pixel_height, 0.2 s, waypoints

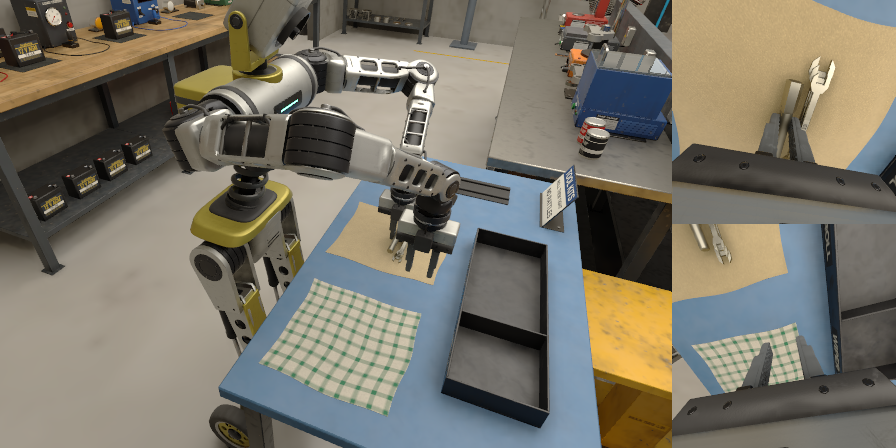R 198 596 659, 0 100 0, 92 0 -39, 34. L 192 701 901, 0 100 0, 92 0 -40, 15. Base. Camera 719, 2 60 80, 100 -4 0

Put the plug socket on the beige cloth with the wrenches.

R419267123500500500500 L396234018500500500510 B500500500
